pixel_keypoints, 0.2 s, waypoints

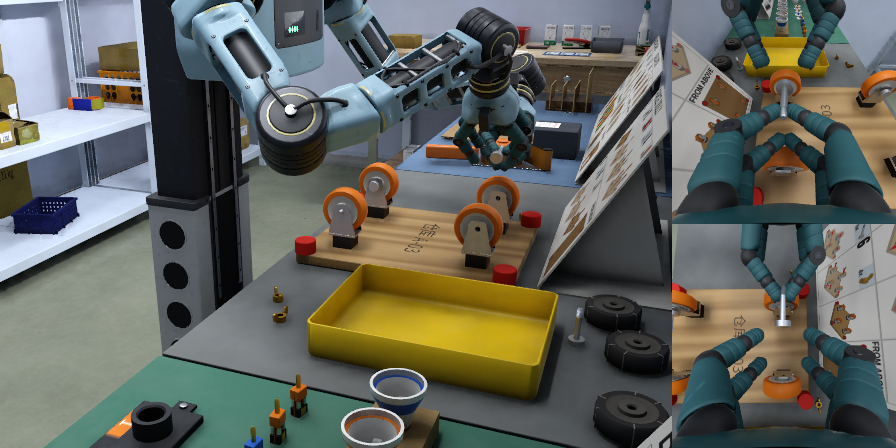R 255 -119 1164, 21 63 74, 92 12 -36, 40, tips 19 -28 131, 19 28 131, -19 28 131, -19 -28 131. L 287 -117 1251, -33 74 -58, -93 -13 36, 2, tips 19 9 131, 19 -10 131, -19 -5 131, -19 7 130. Base. Camera 1316, -1 -94 -34

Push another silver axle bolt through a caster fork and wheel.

R652304499638388499672391500i500500500m500500500r500500500 L676331500658397499668399500t500493497i500512495m500509496r500491496 B500500500
